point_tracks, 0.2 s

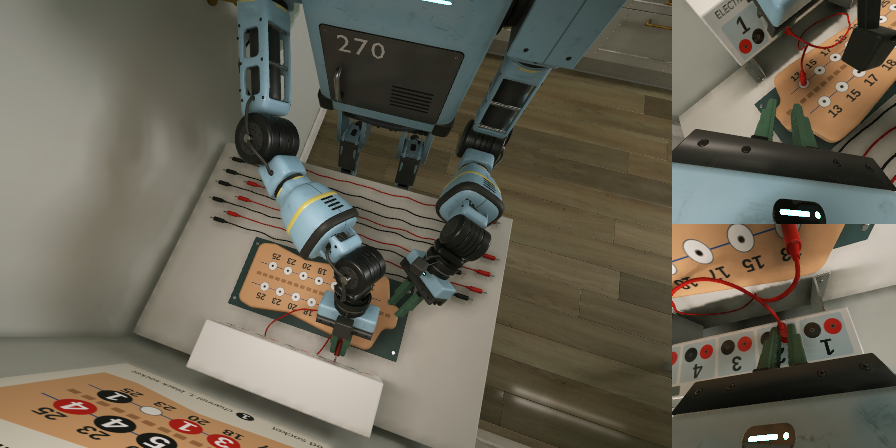R 6 257 677, -17 85 50, 95 28 -15, 11. L 135 180 708, -54 74 41, -37 -64 67, 22. Base. Camera 836, -5 -33 -94
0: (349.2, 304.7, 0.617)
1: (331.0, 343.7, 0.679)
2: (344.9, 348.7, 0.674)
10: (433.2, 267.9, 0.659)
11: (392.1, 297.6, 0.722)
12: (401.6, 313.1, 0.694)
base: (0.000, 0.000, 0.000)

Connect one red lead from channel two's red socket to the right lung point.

0: (348.2, 307.9, 0.616)
1: (332.4, 347.6, 0.677)
2: (341.6, 350.9, 0.674)
10: (433.3, 267.9, 0.660)
11: (392.2, 297.5, 0.723)
12: (401.7, 313.1, 0.695)
